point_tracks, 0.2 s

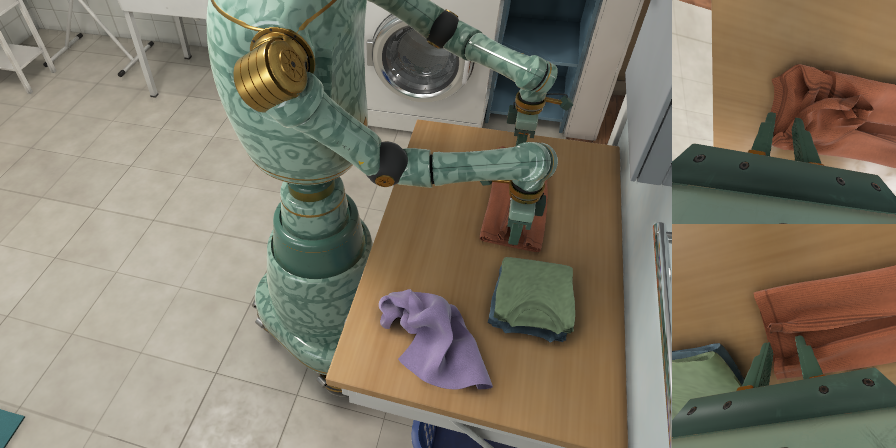R 400 19 1265, 6 68 73, 28 -72 64, 33. L 471 -197 1446, 6 69 72, -29 71 -65, 25. Base. Camera 1790, -6 -68 -73
0: (523.5, 193.2, 1.177)
1: (512.8, 240.2, 1.248)
2: (514.6, 223.1, 1.282)
10: (527.9, 106.9, 1.359)
11: (518.3, 151.5, 1.432)
12: (519.6, 140.7, 1.461)
base: (0.000, 0.000, 0.000)

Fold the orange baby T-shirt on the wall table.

0: (523.6, 193.2, 1.177)
1: (512.8, 240.2, 1.248)
2: (514.7, 223.1, 1.282)
10: (526.9, 109.9, 1.367)
11: (517.6, 154.1, 1.439)
12: (518.9, 143.3, 1.468)
